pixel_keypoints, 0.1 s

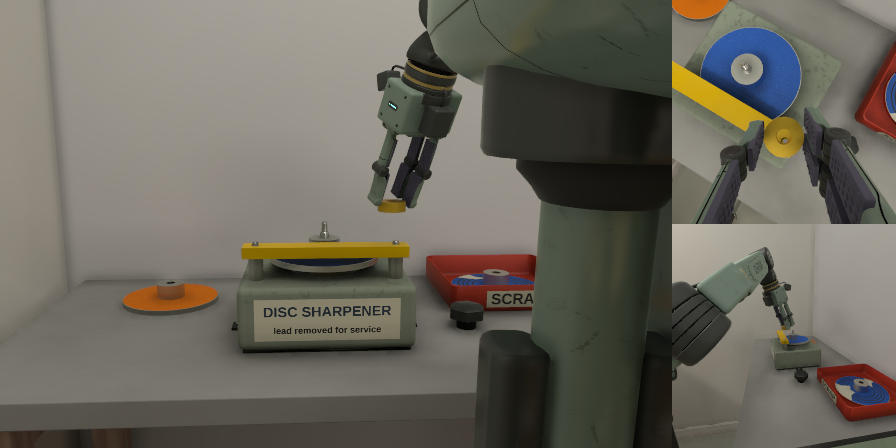R 76 -46 797, -23 83 50, 84 -9 54, 36. Camera 304, 0 -98 -18

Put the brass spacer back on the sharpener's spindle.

R543318526507439533534437521
